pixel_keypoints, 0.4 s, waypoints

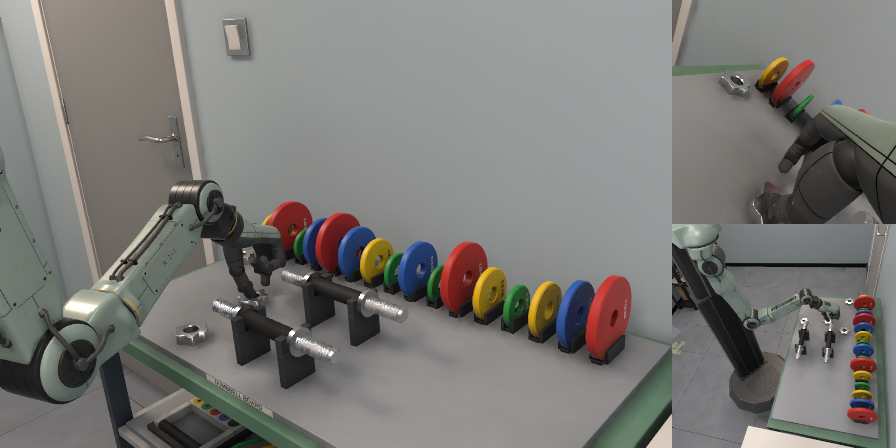R -149 115 1254, 14 90 42, 47 -44 77, 16, tips 18 31 148, 20 80 150, 8 52 89, -13 49 80. Base. Camera 554, -8 -94 -33

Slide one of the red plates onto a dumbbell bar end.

R406475490414566493423554489t502501500i500501500m500500500r500500500 B500500500
